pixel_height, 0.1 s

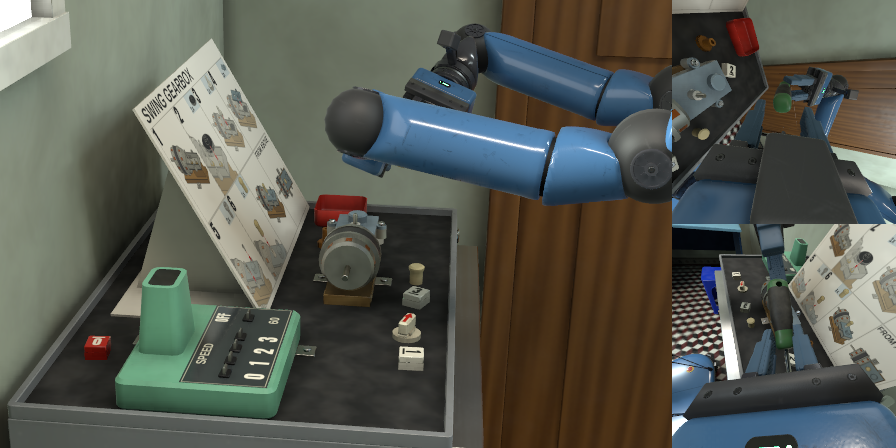R 111 445 1520, -47 45 -76, -88 -32 35, 27. L 76 410 1408, 20 36 91, 37 -89 27, 52. Base. Camera 596, 1 35 94, 100 -2 0

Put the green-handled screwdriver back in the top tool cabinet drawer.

R409146144501499498473 L379134205490487493500 B500500500
